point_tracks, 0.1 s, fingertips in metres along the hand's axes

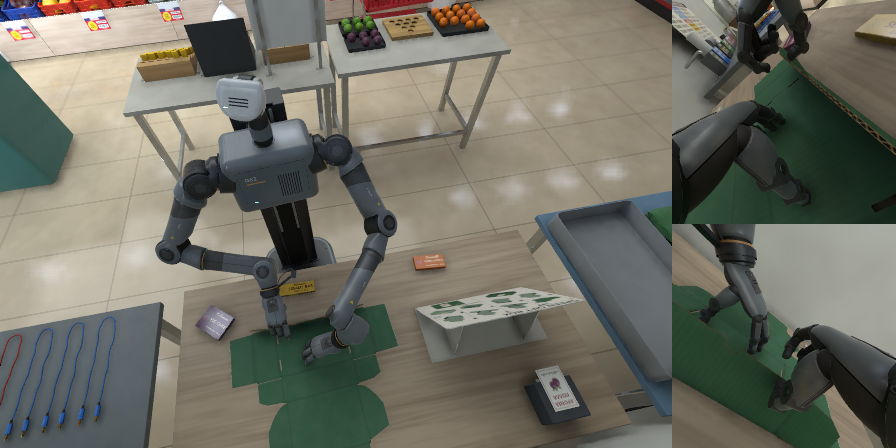R -175 364 1113, 11 80 60, 21 57 -80, 18, tips 21 25 108, 27 76 109, 6 44 75, -13 40 67. L -46 435 1129, 1 58 81, 97 -20 12, 96, tips 19 13 121, 29 -106 123, 6 -106 124, -18 -107 121. Base. Camera 1975, -4 -55 -83
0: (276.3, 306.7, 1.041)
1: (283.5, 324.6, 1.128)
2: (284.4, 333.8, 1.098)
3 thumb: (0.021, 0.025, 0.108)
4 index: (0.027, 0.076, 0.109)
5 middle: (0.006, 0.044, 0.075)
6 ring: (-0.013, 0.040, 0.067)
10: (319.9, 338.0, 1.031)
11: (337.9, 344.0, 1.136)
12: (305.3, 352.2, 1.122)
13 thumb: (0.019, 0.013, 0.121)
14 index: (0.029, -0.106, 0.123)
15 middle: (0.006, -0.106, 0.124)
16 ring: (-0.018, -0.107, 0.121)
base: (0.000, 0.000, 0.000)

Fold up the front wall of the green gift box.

0: (275.3, 298.6, 1.065)
1: (282.8, 318.8, 1.146)
2: (283.6, 327.9, 1.111)
3 thumb: (0.019, 0.021, 0.108)
4 index: (0.026, 0.076, 0.109)
10: (321.2, 339.4, 1.051)
11: (338.3, 344.0, 1.157)
12: (308.8, 352.1, 1.145)
13 thumb: (0.023, 0.009, 0.122)
15 middle: (0.006, -0.095, 0.127)
base: (0.000, 0.000, -0.001)
